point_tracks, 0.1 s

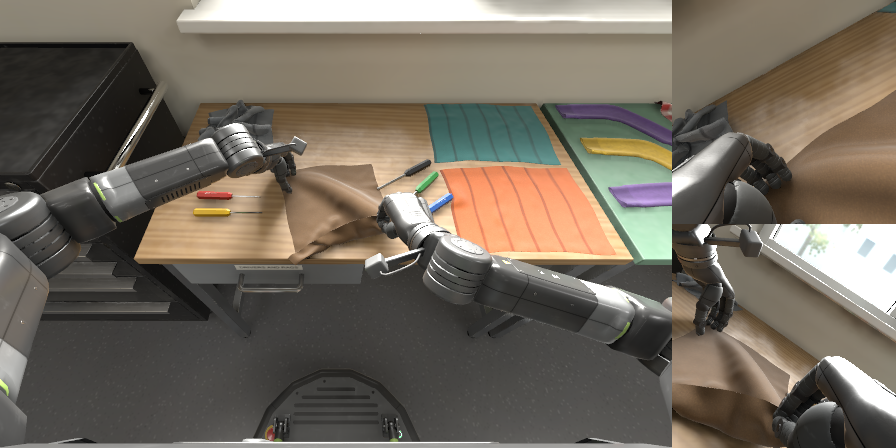R 93 -1 599, -19 20 96, -14 -97 18, 0, tips 15 46 122, 17 54 125, 3 52 125, -13 47 122, -28 49 109. L -113 -108 726, 21 54 81, -1 83 -55, 40, tips 15 -19 124, 21 -74 125, 4 -74 125, -12 -75 122, -27 -77 109. Base. Head 0 52. Camera 1337, 0 -56 -83
0: (406.4, 207.3, 0.483)
1: (382.2, 227.2, 0.597)
2: (380.5, 217.5, 0.601)
3: (0.015, 0.046, 0.122)
4: (0.017, 0.054, 0.125)
5: (0.003, 0.052, 0.125)
6: (-0.013, 0.047, 0.122)
7: (-0.028, 0.049, 0.109)
10: (269.1, 141.1, 0.628)
11: (287.3, 188.2, 0.709)
12: (289.6, 169.8, 0.742)
13: (0.015, -0.019, 0.124)
14: (0.021, -0.074, 0.125)
15: (0.004, -0.074, 0.125)
16: (-0.012, -0.075, 0.122)
17: (-0.027, -0.077, 0.109)
base: (0.000, 0.000, 0.000)
head: (0.000, 0.907)

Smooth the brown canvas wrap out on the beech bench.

0: (411.2, 221.4, 0.482)
1: (384.7, 235.2, 0.597)
2: (383.0, 225.4, 0.599)
3: (0.019, 0.065, 0.112)
4: (0.019, 0.038, 0.118)
5: (0.004, 0.044, 0.121)
6: (-0.013, 0.048, 0.122)
10: (269.2, 142.3, 0.631)
11: (287.4, 189.4, 0.711)
12: (289.8, 171.0, 0.745)
13: (0.015, -0.020, 0.124)
16: (-0.013, -0.076, 0.122)
head: (-0.002, 0.906)
